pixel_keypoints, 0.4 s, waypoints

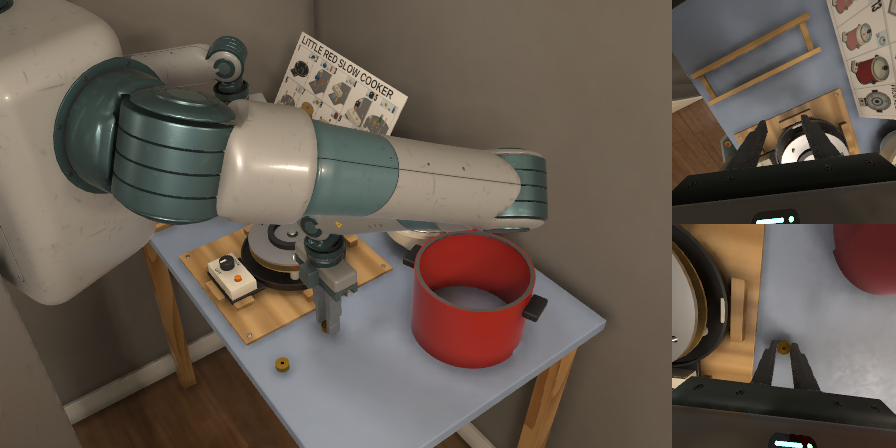R -15 183 1246, 2 77 64, 57 51 -64, 25. L -200 -114 1417, 2 77 64, 95 -22 23, 64. Base. Camera 961, -2 -77 -64

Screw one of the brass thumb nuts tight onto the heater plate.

R489576500488638494494648507 L378324534403389532366400532
